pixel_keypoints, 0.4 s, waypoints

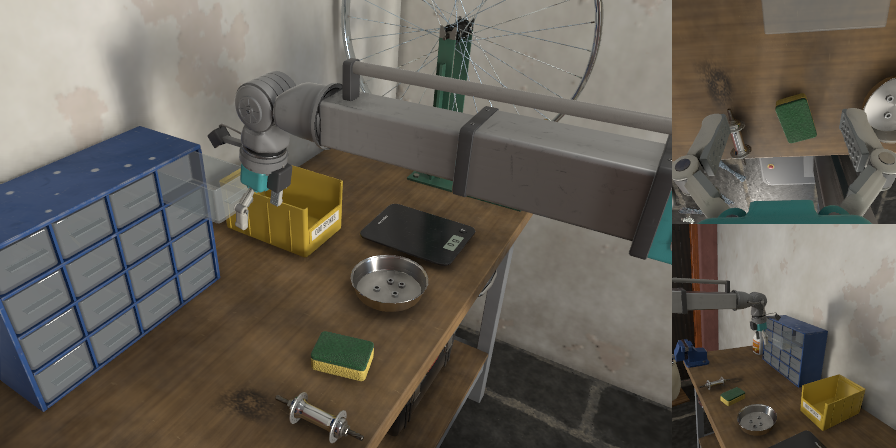R -119 -14 873, -14 77 62, 55 -46 70, 70. Camera 717, -1 -84 -54

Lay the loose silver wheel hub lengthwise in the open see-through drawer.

R456457351437597350475545362
